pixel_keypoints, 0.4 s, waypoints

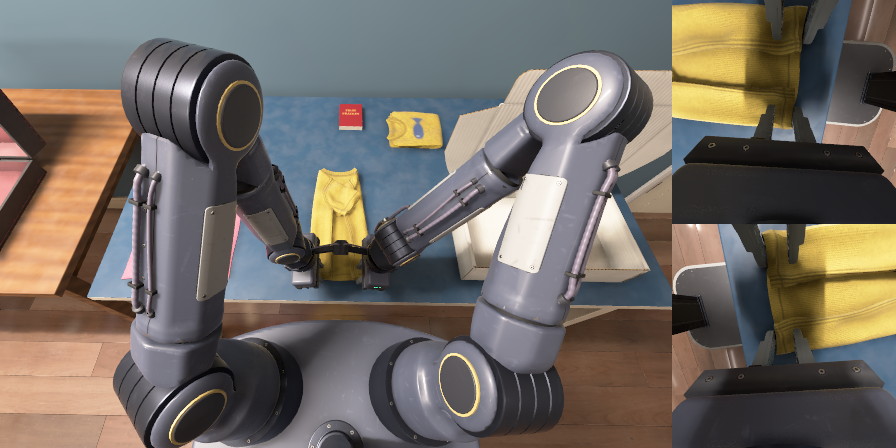R 62 120 761, -22 40 89, 3 -91 41, 26. L -42 117 761, 22 40 89, -1 91 -41, 26. Base. Head 0 60. Camera 736, 0 -50 -87

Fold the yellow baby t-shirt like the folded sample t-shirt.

R541548506525580509525558503 L466546505481580507482558502
